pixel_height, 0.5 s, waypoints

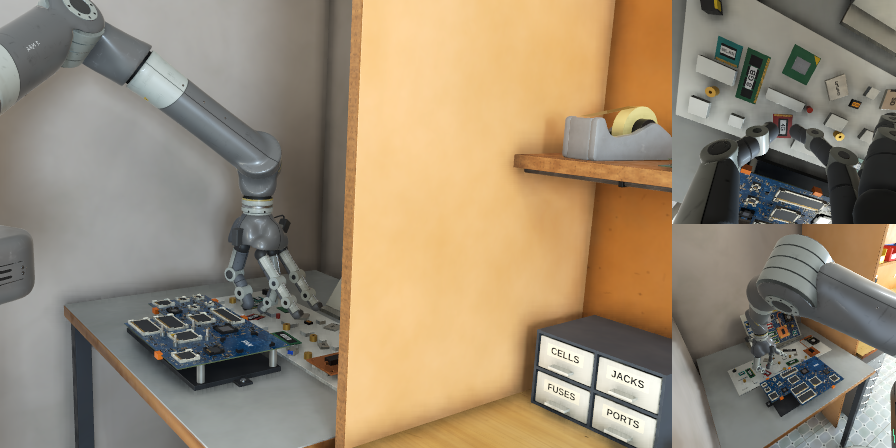R -143 396 1289, 0 100 0, 83 0 -55, 14, tips 0 -20 176, 30 123 159, 0 18 178, -30 122 159. Base. Camera 437, 1 18 98, 100 -4 0

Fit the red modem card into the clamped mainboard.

R255305029500500500501t500500501i500504497m500500500r500504496 B500500500
